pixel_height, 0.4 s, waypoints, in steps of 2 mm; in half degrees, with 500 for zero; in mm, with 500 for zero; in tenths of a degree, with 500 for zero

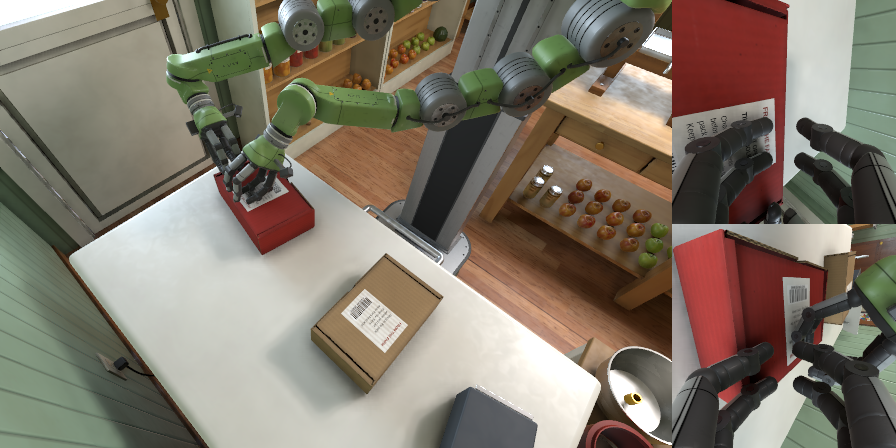R -227 631 626, 47 54 -70, 33 -84 -43, 16, tips 18 -17 147, 18 16 147, -18 16 146, -18 -14 147. L -192 636 543, -55 74 -38, -60 -67 -43, 20, tips 19 18 147, 18 -18 146, -18 -18 146, -18 18 146. Base. Camera 1623, 4 81 59, 100 -5 0

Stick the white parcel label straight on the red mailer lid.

R233168490501500497501t500500500i500500499m500500500r500464502 L259189487500500499508t500500500i500492503m500495501r500500500 B500500500
